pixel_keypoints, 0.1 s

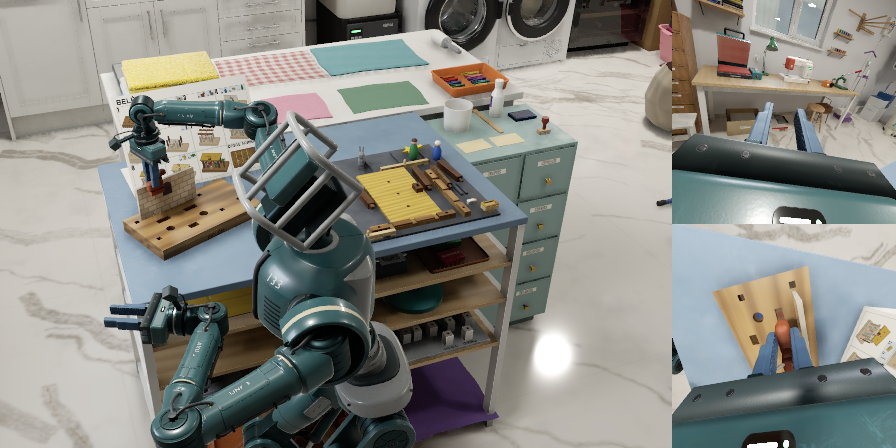R -494 -117 2101, 0 83 55, -69 -40 60, 19. L -460 190 1610, -100 -4 5, 6 -54 84, 30. Base. Camera 1225, 0 -83 -55

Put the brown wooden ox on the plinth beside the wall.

R313388505321448508317444503 L335639500 B500500500
